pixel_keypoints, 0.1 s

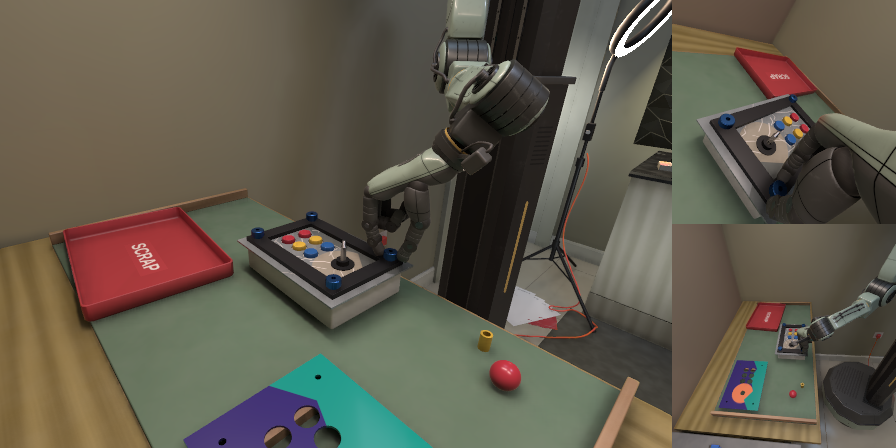R 86 37 588, -2 91 41, -88 -21 42, 8, tips 19 36 149, 21 75 151, 8 52 90, -13 49 79. Base. Camera 1166, 3 -91 -41

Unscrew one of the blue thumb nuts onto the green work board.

R561424501560535507547534492t501510497i502492497m500500496r500500497 B500500500
